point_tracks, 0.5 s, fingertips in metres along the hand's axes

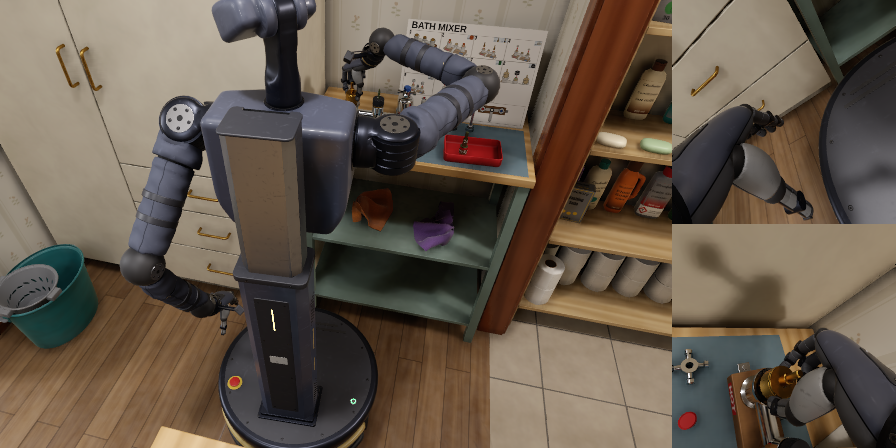R 51 -411 1462, -1 73 68, -59 -56 59, 21, tips 14 21 124, 16 71 125, 6 44 63, -10 41 57, -21 40 52. L -351 304 1519, -1 73 68, -16 67 -72, 96, tips 15 12 123, 21 -106 124, 4 -106 125, -13 -107 122, -28 -104 102. Base. Camera 1673, 1 -73 -68
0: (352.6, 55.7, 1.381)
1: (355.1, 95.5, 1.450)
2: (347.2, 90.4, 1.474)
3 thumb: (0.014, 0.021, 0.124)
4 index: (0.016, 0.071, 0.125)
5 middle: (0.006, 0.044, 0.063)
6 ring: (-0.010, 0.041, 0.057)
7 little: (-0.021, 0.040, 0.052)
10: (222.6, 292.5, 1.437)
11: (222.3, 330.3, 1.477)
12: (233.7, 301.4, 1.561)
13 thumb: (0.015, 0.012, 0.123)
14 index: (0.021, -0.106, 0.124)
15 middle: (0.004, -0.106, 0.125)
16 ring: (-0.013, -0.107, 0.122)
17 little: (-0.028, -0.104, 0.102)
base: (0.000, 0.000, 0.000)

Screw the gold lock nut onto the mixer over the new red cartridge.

0: (352.4, 56.0, 1.380)
1: (349.5, 94.9, 1.453)
2: (352.1, 91.2, 1.471)
3 thumb: (0.019, 0.040, 0.120)
4 index: (0.018, 0.052, 0.120)
5 middle: (0.006, 0.045, 0.063)
6 ring: (-0.010, 0.043, 0.056)
7 little: (-0.021, 0.042, 0.051)
10: (222.5, 292.5, 1.437)
11: (222.2, 330.3, 1.477)
12: (233.6, 301.4, 1.561)
